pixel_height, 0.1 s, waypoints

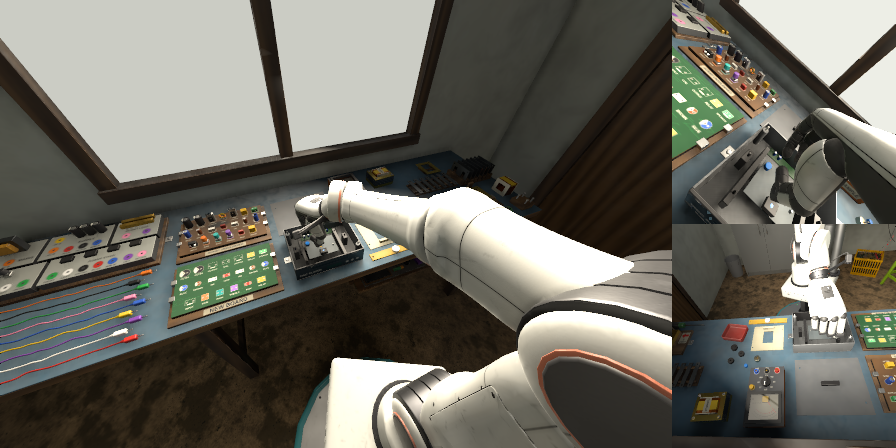R -80 549 485, -4 100 8, -55 -9 83, 6, tips 25 47 155, 25 87 157, 9 62 105, -14 57 93, -30 55 85. Base. Head 4 45. Camera 606, 0 71 70, 100 0 0

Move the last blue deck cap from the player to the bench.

R308238046500500500499t500499500i500500500m500500500r500500499l500500500 B500500500 E505499
